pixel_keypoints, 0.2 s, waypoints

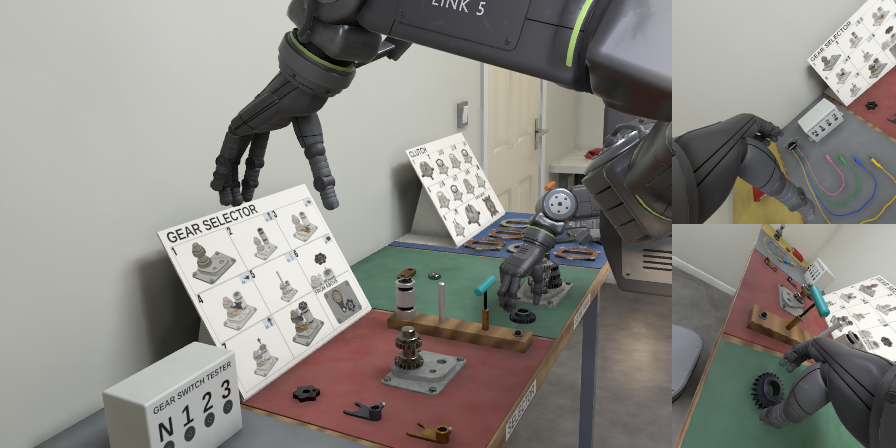R 366 155 1271, 6 97 25, -86 17 -47, 58, tips 13 4 105, 20 75 105, 5 74 105, -8 34 56, -18 33 50. L -48 -26 601, 6 97 24, 85 8 -52, 81, tips 13 10 103, 18 -89 104, 3 -90 105, -11 -90 102, -24 -88 86. Base. Camera 514, -6 -97 -24

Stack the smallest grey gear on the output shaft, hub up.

R686538503697619501671631504t500503500i499498500m500498500l500500499 L438257500494461500407451500 B500500500
